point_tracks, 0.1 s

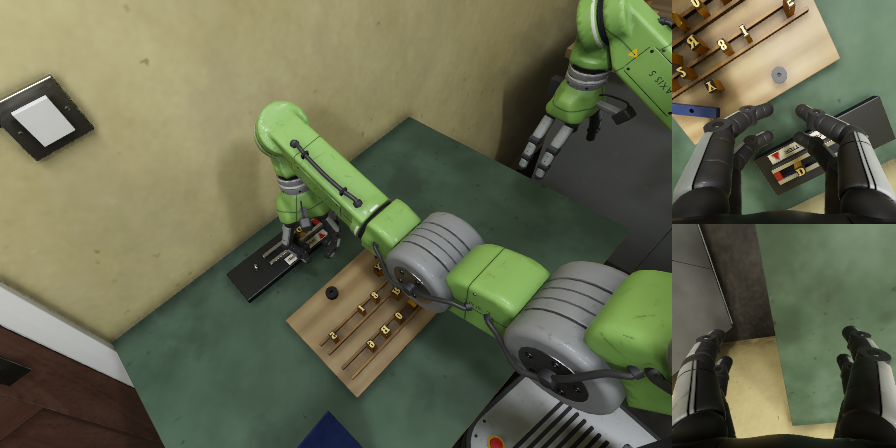R 429 -145 751, 16 60 79, -81 54 -25, 126, tips 18 -74 147, 18 74 147, -18 74 147, -18 -74 147. L -39 48 758, 19 77 62, -97 24 0, 24, tips 18 20 146, 18 -20 147, -18 -20 147, -18 20 147. Base. Camera 703, -16 -60 -79
0: (577.8, 94.7, 0.657)
1: (581.7, 129.9, 0.769)
2: (531.2, 166.9, 0.733)
3: (0.018, -0.074, 0.147)
4: (0.018, 0.074, 0.147)
5: (-0.018, 0.074, 0.147)
6: (-0.018, -0.074, 0.147)
10: (300.4, 198.2, 0.684)
11: (304.3, 250.4, 0.758)
12: (326.1, 245.1, 0.758)
13: (0.018, 0.020, 0.146)
14: (0.018, -0.020, 0.147)
15: (-0.018, -0.020, 0.147)
16: (-0.018, 0.020, 0.147)
base: (0.000, 0.000, 0.000)

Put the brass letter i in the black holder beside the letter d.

0: (578.0, 94.7, 0.657)
1: (581.7, 129.8, 0.770)
2: (531.2, 166.8, 0.734)
10: (318.0, 210.7, 0.665)
11: (314.8, 263.7, 0.737)
12: (337.3, 264.6, 0.728)
13: (0.018, 0.020, 0.147)
16: (-0.018, 0.021, 0.147)
